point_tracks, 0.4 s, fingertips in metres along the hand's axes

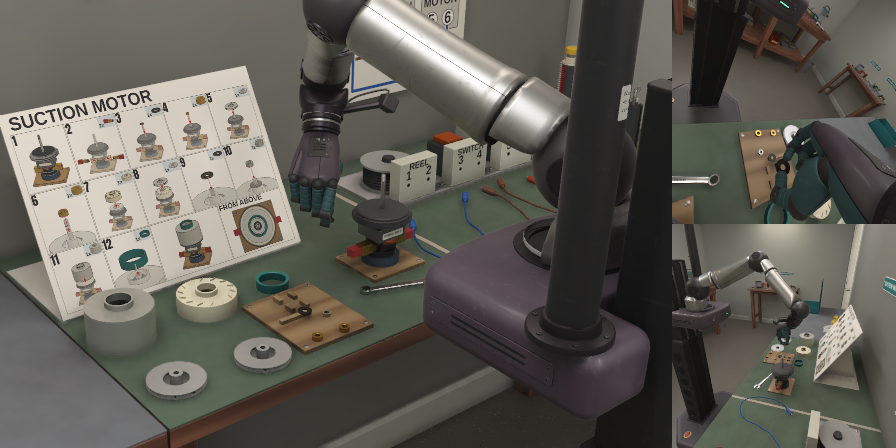R -15 -2 1583, -2 90 43, -9 43 -90, 8, tips 18 30 107, 18 62 108, 6 45 64, -10 42 57, -22 41 52. Base. Camera 808, 2 -90 -43
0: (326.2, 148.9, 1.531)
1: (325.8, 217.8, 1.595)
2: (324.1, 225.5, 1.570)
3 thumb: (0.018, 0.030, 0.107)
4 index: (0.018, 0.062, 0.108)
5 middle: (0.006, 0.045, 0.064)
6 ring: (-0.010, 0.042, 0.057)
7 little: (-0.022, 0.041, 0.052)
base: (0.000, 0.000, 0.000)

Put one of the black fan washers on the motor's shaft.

0: (369.7, 103.8, 1.601)
1: (369.5, 172.5, 1.661)
2: (364.6, 176.8, 1.645)
3 thumb: (0.018, 0.033, 0.105)
4 index: (0.019, 0.057, 0.106)
6 ring: (-0.010, 0.042, 0.058)
7 little: (-0.021, 0.041, 0.053)
